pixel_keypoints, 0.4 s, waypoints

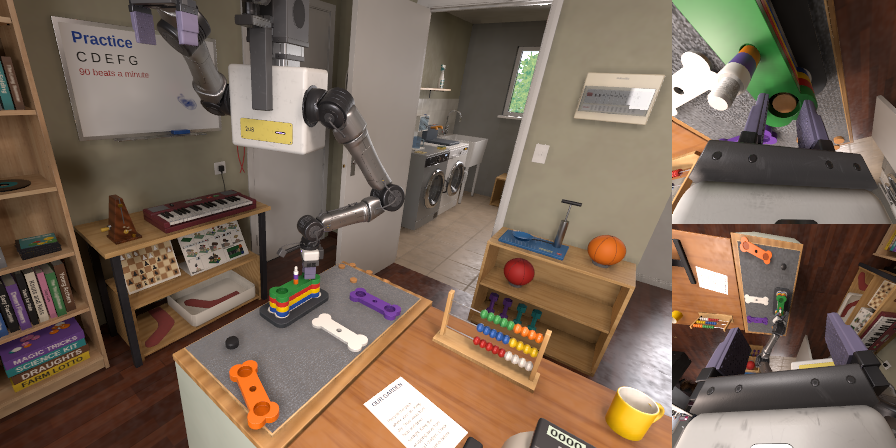R -317 -349 637, -6 92 39, -92 -20 33, 94. L -97 173 1223, -6 92 38, -22 -39 90, 37. Base. Camera 763, 6 -92 -39

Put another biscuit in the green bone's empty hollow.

R321121500 L483516521481554520483566520 B500500500
